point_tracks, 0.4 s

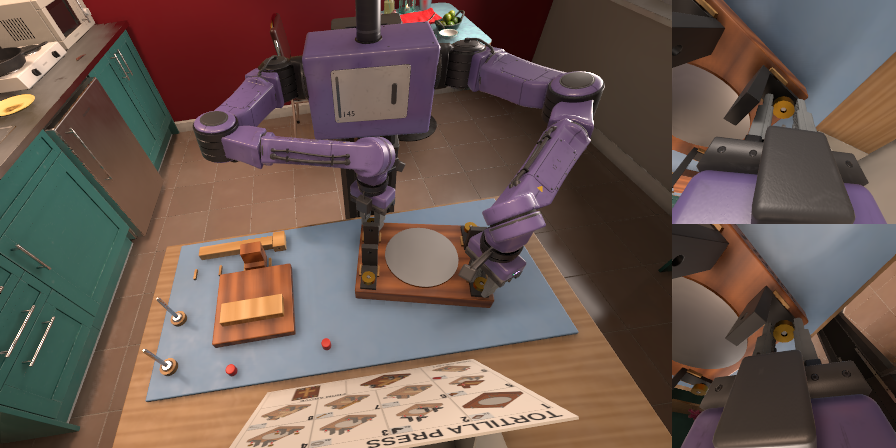R 93 -5 835, 9 64 76, -80 -41 44, 29. L 310 126 696, 9 65 76, 45 65 -61, 31. Base. Camera 709, -9 -65 -76
0: (371.5, 186.8, 0.744)
1: (379.8, 225.0, 0.824)
2: (363.6, 217.2, 0.845)
10: (496.6, 249.1, 0.605)
11: (489.6, 291.5, 0.680)
12: (472.2, 273.2, 0.712)
base: (0.000, 0.000, 0.000)

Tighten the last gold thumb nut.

0: (371.0, 186.8, 0.744)
1: (371.5, 224.0, 0.829)
2: (371.2, 218.0, 0.842)
10: (496.2, 249.0, 0.606)
11: (496.3, 288.5, 0.683)
12: (465.7, 275.9, 0.709)
